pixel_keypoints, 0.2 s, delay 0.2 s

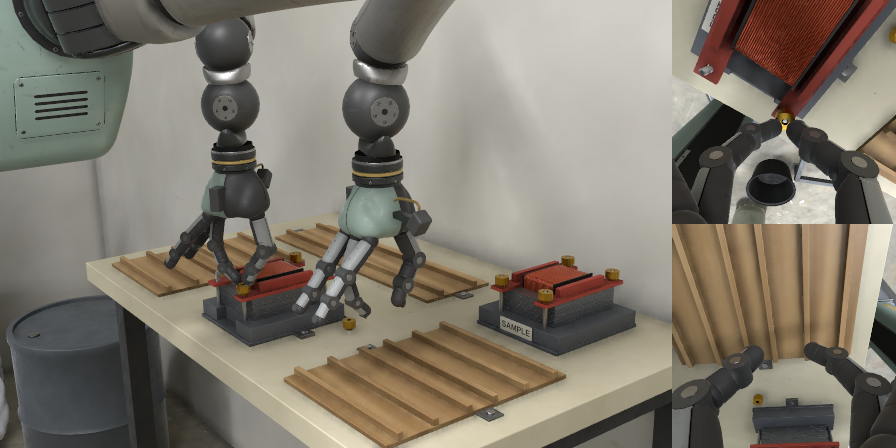R 55 91 1048, 4 96 28, -83 19 -53, 34, tips 0 -27 145, 23 102 129, 0 25 146, -23 101 131. L -131 68 1197, 3 96 27, 90 9 -43, 3, tips 0 11 145, 23 -103 129, 0 -9 147, -23 -102 129. Base. Camera 470, -3 -96 -27

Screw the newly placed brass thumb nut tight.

R542468501563602502525619499t500501500i500500500m500500500r500503497 L402453503408582497406573510t500500500i500500500m500500502r500500500 B500500500
